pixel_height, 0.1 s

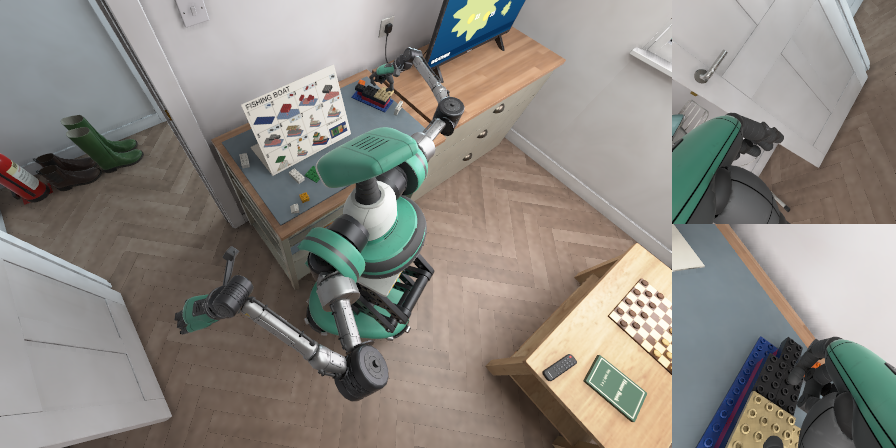R 254 955 1234, 0 100 1, -86 0 52, 34, tips 15 13 110, 15 80 112, 6 44 75, -10 41 66, -21 40 59. L -281 789 152, 0 100 -1, 100 0 9, 96, tips 15 12 123, 21 -106 124, 4 -106 125, -13 -107 122, -28 -104 102. Base. Camera 1054, 4 88 46, 100 -4 0

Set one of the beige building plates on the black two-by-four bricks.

R380088096500500500501t500500500i500500500m500500500r500500500l500500500 L211312265 B500500500
